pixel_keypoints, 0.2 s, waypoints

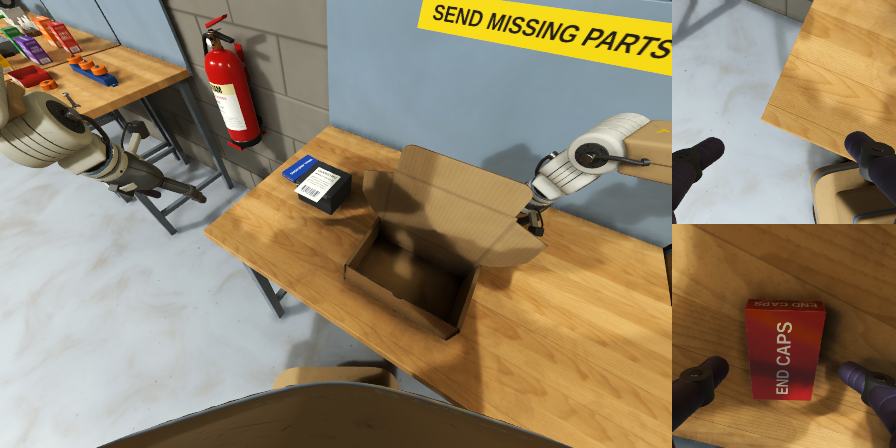R 431 -6 669, 4 38 92, -99 -13 9, 75, tips 0 -46 146, 0 46 147. L -331 -58 523, 6 21 98, 99 10 -8, 83, tips 0 50 147, 0 -50 147. Base. Head 0 53. Camera 560, 0 -60 -80

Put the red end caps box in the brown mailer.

R690465503680499502639492503t500500500i500500500 L291421500t500500500i500500500 B500500500
